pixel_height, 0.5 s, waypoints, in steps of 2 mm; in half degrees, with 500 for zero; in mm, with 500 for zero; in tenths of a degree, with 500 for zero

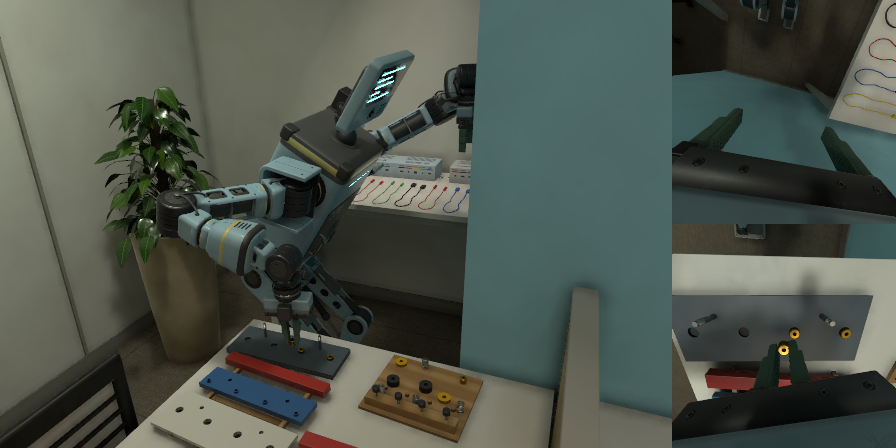R -143 736 1058, 1 100 0, 98 -1 -19, 14. L 393 401 1587, 0 100 0, 41 0 91, 110. Base. Camera 1547, -2 38 92, 100 5 0

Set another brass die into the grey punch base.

R272335397500500500493 L465143573 B500500500
